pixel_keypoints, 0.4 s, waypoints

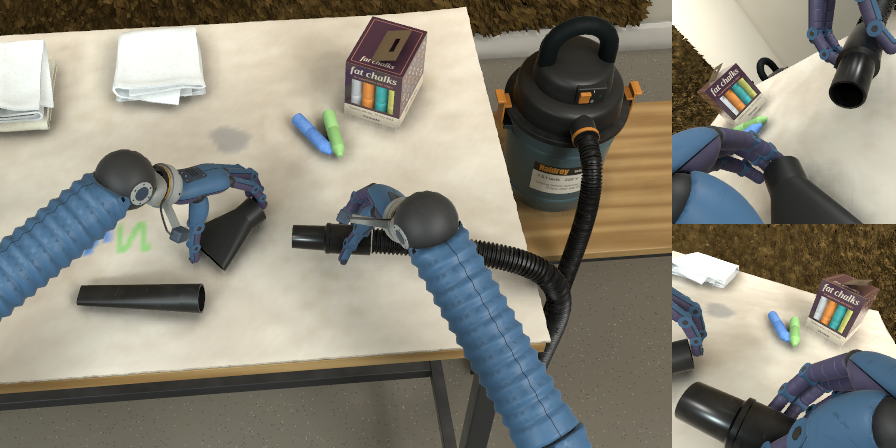R 18 26 1703, -47 52 72, 10 -78 62, 44, tips 14 15 146, 23 75 143, 6 75 143, -11 74 139. L -173 7 1765, 21 59 78, -71 64 -30, 116, tips 15 27 139, 23 -111 142, 6 -111 142, -10 -112 137. Camera 1420, 1 -63 -78

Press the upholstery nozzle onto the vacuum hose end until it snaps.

R550461500509543503512506497t503534498i497477494m500488496r501492498 L371412488365524488419445489t500486504i500509501m500508500r500508500
